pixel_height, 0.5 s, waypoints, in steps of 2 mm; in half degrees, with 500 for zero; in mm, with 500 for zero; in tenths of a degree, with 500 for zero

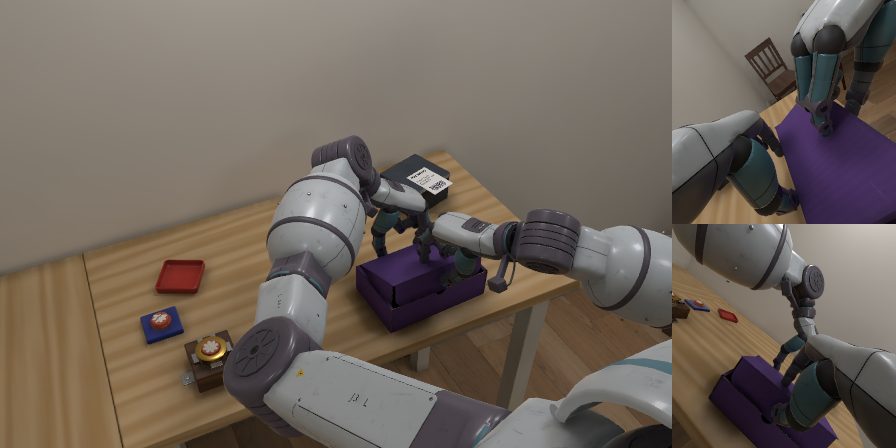R 161 811 850, -24 93 26, -62 -36 70, 18, tips 21 31 153, 23 86 155, 9 55 93. L 104 850 956, 0 100 0, -89 -1 -45, 38, tips 21 -18 153, 22 -98 155, 9 -55 93. Base. Camera 1716, -2 64 77, 100 3 0

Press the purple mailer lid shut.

R437272448471499474493t500506499i500494498m500500499 L399244433500501500501t501499500i500500500m500500500 B500500500
